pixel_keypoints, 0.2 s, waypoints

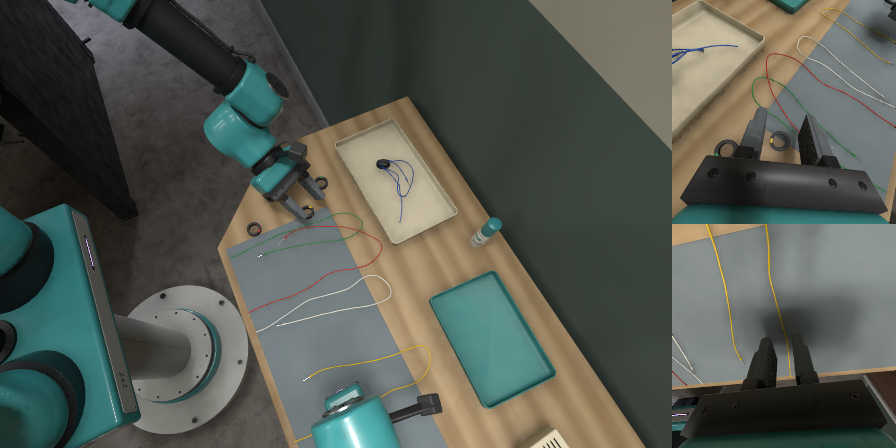R 33 297 563, 5 35 94, 45 83 -33, 22. L -53 -40 699, 65 68 33, -62 73 -28, 41. Camera 686, -1 -37 -93

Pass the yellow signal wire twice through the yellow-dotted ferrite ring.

R519804547512769536523803540 L429407533462491531482458530
